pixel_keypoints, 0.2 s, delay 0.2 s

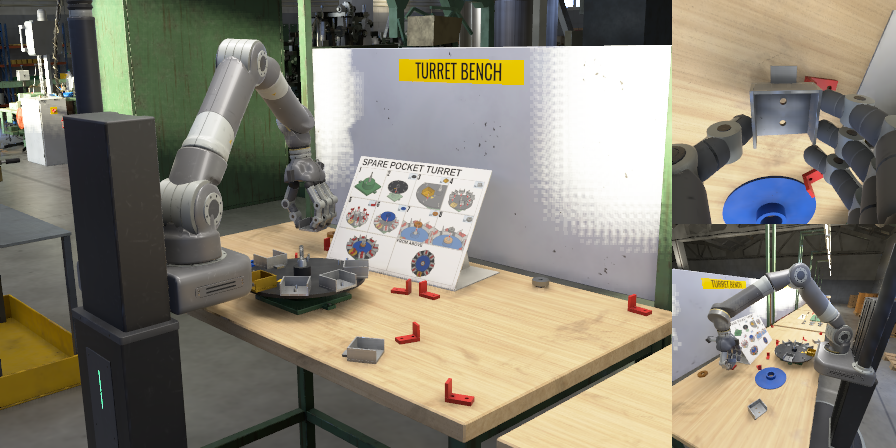R -73 -11 2238, 13 98 17, 83 -1 -56, 55, tips 0 -40 175, 30 38 178, 0 39 178, -30 32 177. Base. Camera 1450, -3 -97 -23

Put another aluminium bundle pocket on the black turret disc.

R465430479461495475482492486t500511498i500491498m500491498r500499500 B500500500
